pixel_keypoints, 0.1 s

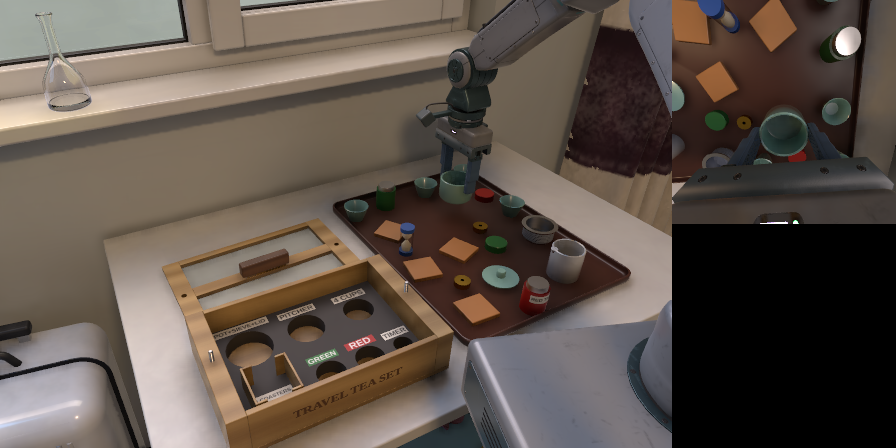R 242 -89 1057, 1 84 55, -45 -49 75, 65. Base. Camera 594, -1 -84 -55

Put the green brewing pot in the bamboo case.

R616338459621440463597415460 B500500500
